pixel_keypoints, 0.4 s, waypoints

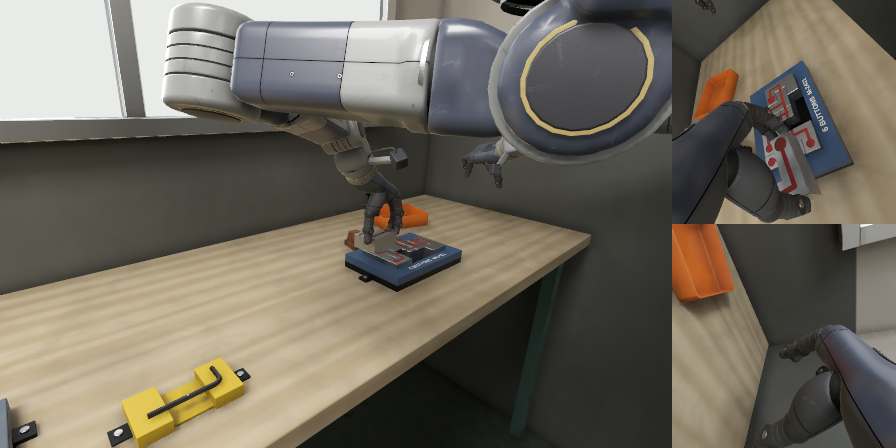R 430 -136 1095, 29 55 78, -68 -46 57, 86, tips 15 -5 125, 23 94 128, 6 98 125, -10 40 66, -22 39 59. L 93 18 768, -2 95 31, -67 22 -71, 71, tips 15 -5 125, 23 -91 125, 6 -91 125, -10 -43 56, -22 -42 51. Base. Camera 377, 2 -95 -32

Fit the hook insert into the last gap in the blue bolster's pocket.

R645386499663441497628418502t500499500i500504498m500500500r500500500l500500499 L578429569564516576582504559t503455491i499523499m500523496r500500500l500500500 B500500500
